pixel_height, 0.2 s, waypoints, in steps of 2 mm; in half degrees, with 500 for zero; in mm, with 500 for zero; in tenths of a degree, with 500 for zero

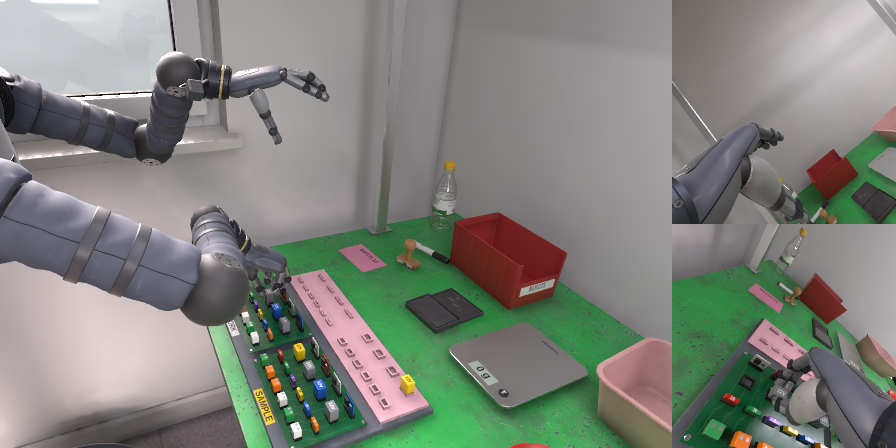R -128 616 855, 5 100 -1, 93 -4 38, 10, tips 15 33 124, 23 59 126, 6 59 125, -10 43 56, -22 42 51. L -60 229 868, 66 74 13, -73 67 -15, 96, tips 15 12 123, 21 -106 124, 4 -106 125, -13 -107 122, -28 -104 102. Base. Camera 1421, 1 46 89, 100 -3 0

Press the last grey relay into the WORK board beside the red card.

R268293399498500501490t503523491i498487495m500489496r500500500l501500500 L299116596500500500500 B500500500
